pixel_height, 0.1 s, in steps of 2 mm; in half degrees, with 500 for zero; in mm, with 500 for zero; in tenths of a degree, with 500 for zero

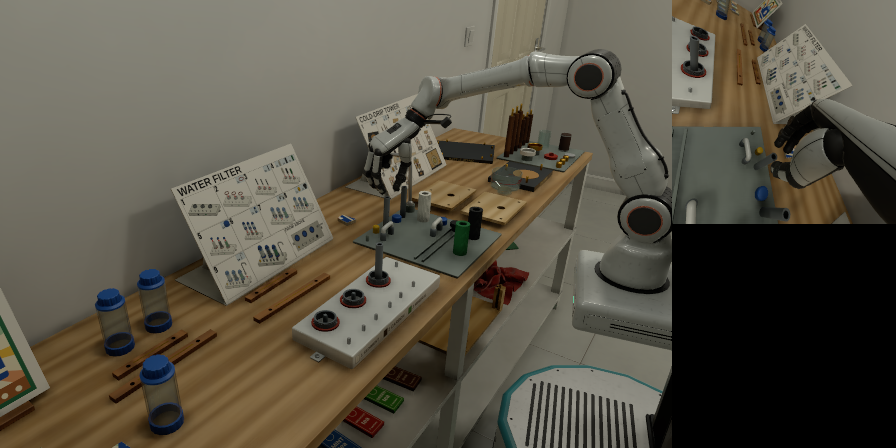R 152 592 1453, -1 100 -1, -96 -1 -27, 26, tips 21 43 177, 34 90 178, 9 90 178, -14 57 94, -30 55 85. Base. Camera 1517, 0 44 90, 100 0 0

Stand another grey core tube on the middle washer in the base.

R388186460501500500499t500500500m500500500r500500500l500500500
